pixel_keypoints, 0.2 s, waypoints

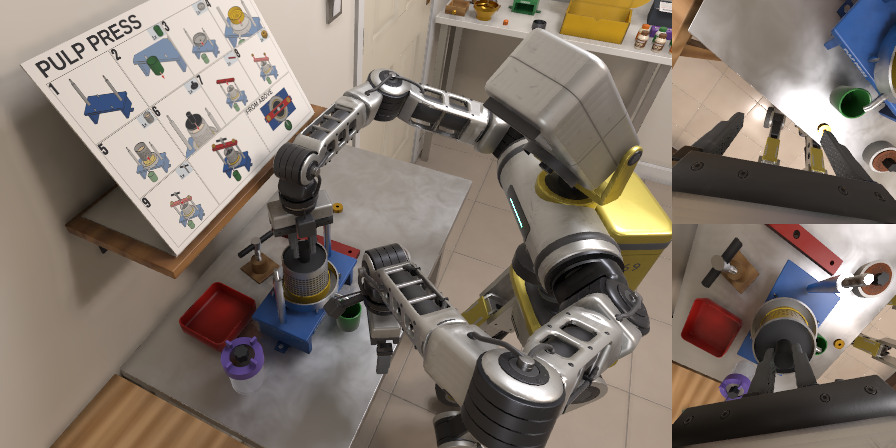R -64 48 943, 1 71 71, 95 -23 22, 23. L 78 211 879, 1 70 71, -6 -71 70, 107. Base. Camera 894, -1 -71 -71

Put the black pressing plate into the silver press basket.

R463471504458541504476534503 L545612500 B500500500
